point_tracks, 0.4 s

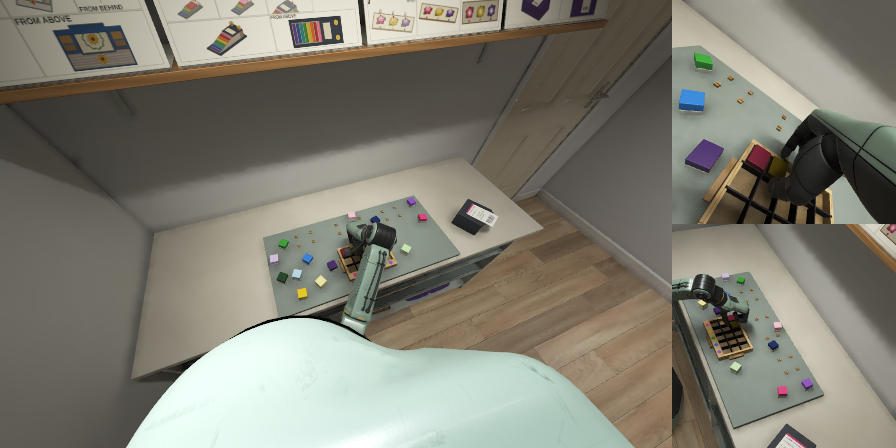R 73 89 891, 0 61 79, -31 -75 58, 24, tips 19 27 149, 20 86 150, 8 53 86, -13 50 76. Base. Camera 826, 0 -61 -79
0: (355.4, 227.2, 0.797)
1: (355.3, 249.8, 0.879)
2: (351.3, 240.9, 0.904)
3: (0.019, 0.027, 0.149)
4: (0.020, 0.086, 0.150)
5: (0.008, 0.053, 0.086)
6: (-0.013, 0.050, 0.076)
base: (0.000, 0.000, 0.000)

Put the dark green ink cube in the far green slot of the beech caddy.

0: (342.8, 228.7, 0.769)
1: (343.3, 252.1, 0.850)
2: (340.7, 242.3, 0.877)
3: (0.020, 0.026, 0.149)
5: (0.008, 0.053, 0.088)
6: (-0.013, 0.049, 0.079)
